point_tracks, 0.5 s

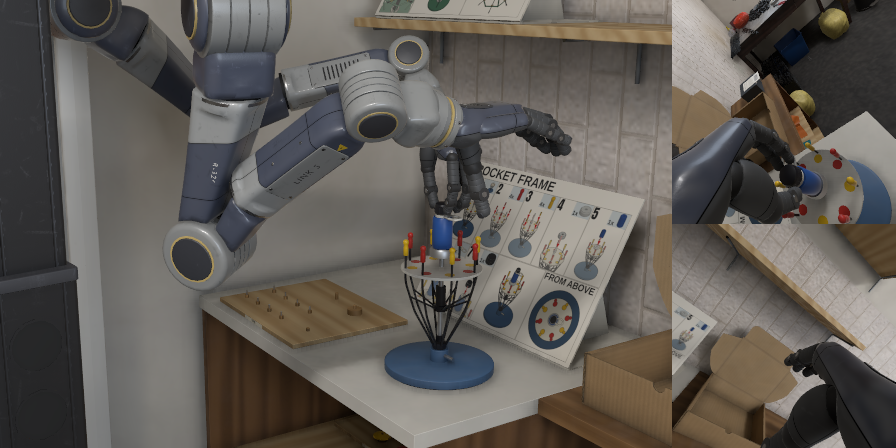R 217 -57 1146, 50 73 47, 72 -65 24, 96, tips 15 -12 123, 21 106 124, 4 106 125, -13 107 122, -28 104 102. L 167 -33 1472, 0 97 25, -56 -21 80, 27, tips 16 -26 124, 24 -67 125, 6 -67 125, -10 -41 57, -22 -41 51. Base. Camera 597, 0 -97 -24
0: (471.3, 96.9, 1.090)
1: (482.1, 206.6, 1.132)
2: (546.6, 145.0, 1.160)
3: (0.015, -0.012, 0.123)
4: (0.021, 0.106, 0.124)
5: (0.004, 0.106, 0.125)
6: (-0.013, 0.107, 0.122)
7: (-0.028, 0.104, 0.102)
10: (445.0, 124.6, 1.443)
11: (433.0, 198.8, 1.491)
12: (452.5, 204.5, 1.454)
13: (0.016, -0.026, 0.124)
14: (0.024, -0.067, 0.125)
15: (0.006, -0.067, 0.125)
16: (-0.010, -0.041, 0.057)
17: (-0.022, -0.041, 0.051)
base: (0.000, 0.000, 0.000)

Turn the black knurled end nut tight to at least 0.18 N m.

0: (470.8, 96.9, 1.090)
1: (481.8, 206.6, 1.132)
2: (546.3, 144.9, 1.160)
10: (444.7, 124.0, 1.442)
11: (426.6, 201.5, 1.468)
12: (457.9, 200.9, 1.473)
13: (0.015, -0.024, 0.124)
14: (0.024, -0.069, 0.125)
15: (0.006, -0.068, 0.125)
16: (-0.010, -0.040, 0.064)
17: (-0.021, -0.039, 0.058)
